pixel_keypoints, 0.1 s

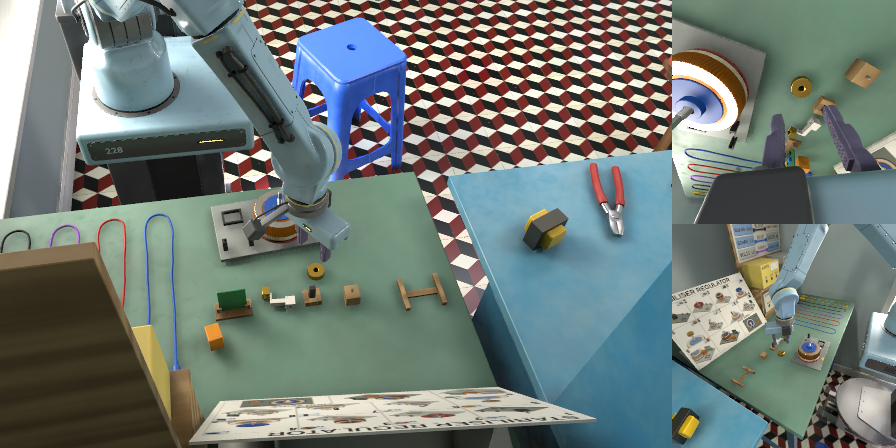R -51 24 1002, -5 63 78, 74 55 -39, 40. Base. Camera 875, 5 -63 -78

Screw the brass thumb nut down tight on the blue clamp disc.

R469466521455522518482549520 B500500500
